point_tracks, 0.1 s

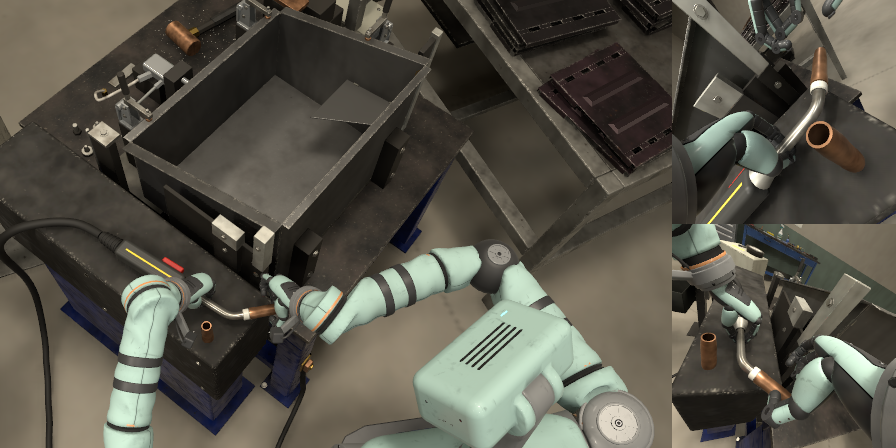R -127 153 1178, -44 52 74, -34 -85 40, 25, tips 13 13 90, 13 65 91, 5 36 63. L -257 149 1230, -13 46 88, -56 69 -45, 0, tips 13 -37 102, 18 -43 104, 6 -39 102. Camera 1982, 14 -46 -88
0: (290.8, 276.7, 1.089)
1: (269.2, 317.8, 1.168)
2: (262.0, 295.5, 1.187)
3: (0.013, 0.013, 0.090)
4: (0.013, 0.065, 0.091)
5: (0.005, 0.036, 0.063)
10: (197.0, 276.3, 1.125)
11: (196.9, 304.8, 1.225)
12: (203.7, 296.9, 1.235)
13: (0.013, -0.037, 0.102)
14: (0.018, -0.043, 0.104)
15: (0.006, -0.039, 0.102)

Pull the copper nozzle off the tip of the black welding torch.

0: (285.8, 276.5, 1.093)
1: (263.8, 316.1, 1.174)
2: (257.4, 296.1, 1.190)
3: (0.013, 0.015, 0.090)
4: (0.013, 0.064, 0.091)
5: (0.006, 0.036, 0.063)
10: (197.3, 276.1, 1.123)
11: (197.1, 304.5, 1.224)
12: (204.0, 296.7, 1.233)
13: (0.012, -0.063, 0.087)
14: (0.015, -0.020, 0.090)
15: (0.004, -0.033, 0.098)
